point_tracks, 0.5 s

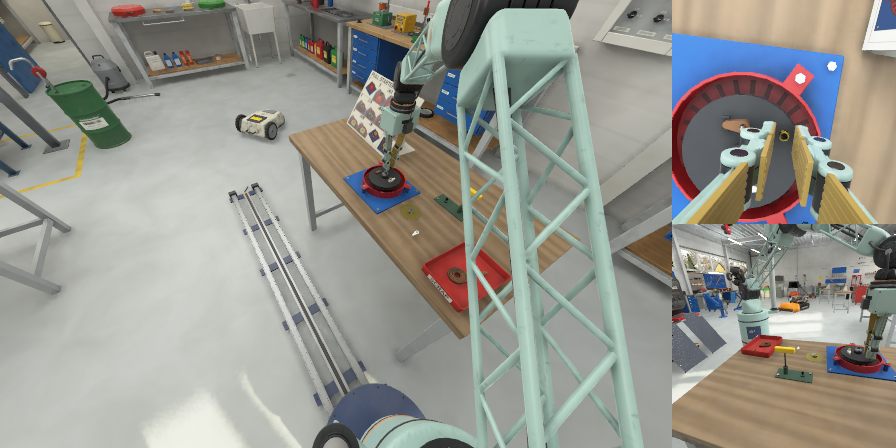R 239 -271 996, 0 62 78, 86 -40 31, 21. Base. Camera 696, 0 -62 -78
0: (394.2, 137.2, 0.902)
1: (385.1, 163.5, 0.990)
2: (392.2, 160.7, 1.003)
base: (0.000, 0.000, 0.000)

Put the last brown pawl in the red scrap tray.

0: (387.2, 132.6, 0.869)
1: (376.6, 161.0, 0.954)
2: (387.6, 156.7, 0.973)
